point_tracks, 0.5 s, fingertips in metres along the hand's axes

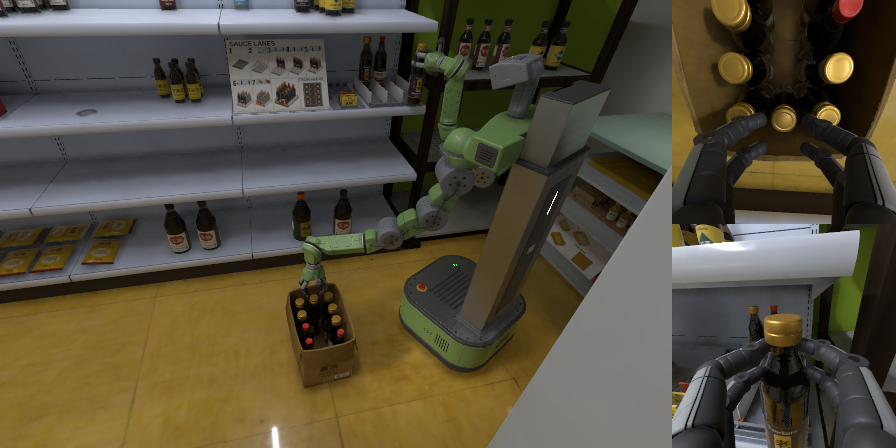R 368 -721 1561, -35 -54 76, 94 -19 29, 24, tips 19 -19 145, 18 20 145, -18 31 146, -18 -30 146. L -97 292 1588, -3 80 60, -96 15 -24, 39, tips 18 27 147, 18 -27 147, -18 -27 147, -18 28 147. Base. Camera 1489, 3 -80 -60
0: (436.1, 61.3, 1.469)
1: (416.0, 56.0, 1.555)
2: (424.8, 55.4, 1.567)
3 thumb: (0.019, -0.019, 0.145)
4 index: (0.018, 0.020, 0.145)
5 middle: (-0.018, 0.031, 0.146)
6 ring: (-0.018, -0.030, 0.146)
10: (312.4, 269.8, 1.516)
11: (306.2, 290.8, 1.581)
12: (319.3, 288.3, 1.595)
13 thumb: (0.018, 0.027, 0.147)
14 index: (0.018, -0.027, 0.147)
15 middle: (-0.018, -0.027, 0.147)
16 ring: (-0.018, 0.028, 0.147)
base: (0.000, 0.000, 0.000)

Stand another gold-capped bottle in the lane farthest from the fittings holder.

0: (426.3, 56.2, 1.547)
1: (409.0, 51.3, 1.634)
2: (414.5, 51.0, 1.643)
3 thumb: (0.018, 0.009, 0.130)
4 index: (0.018, -0.021, 0.120)
5 middle: (-0.018, -0.019, 0.119)
6 ring: (-0.018, 0.021, 0.117)
10: (312.7, 277.3, 1.542)
11: (306.3, 297.6, 1.607)
12: (319.2, 295.1, 1.621)
13 thumb: (0.018, 0.028, 0.147)
15 middle: (-0.018, -0.028, 0.147)
16 ring: (-0.018, 0.028, 0.146)
